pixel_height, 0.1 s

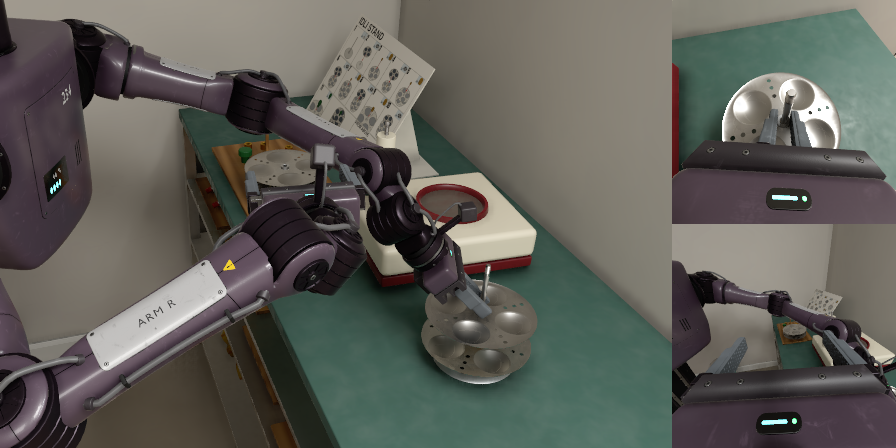R -30 470 877, -18 9 98, 98 -2 18, 110. L 257 731 966, 71 71 -4, -5 0 -100, 17. Base. Camera 837, 2 52 85, 100 -4 0

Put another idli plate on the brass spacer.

R297177368 L478313087500500500483 B500500500
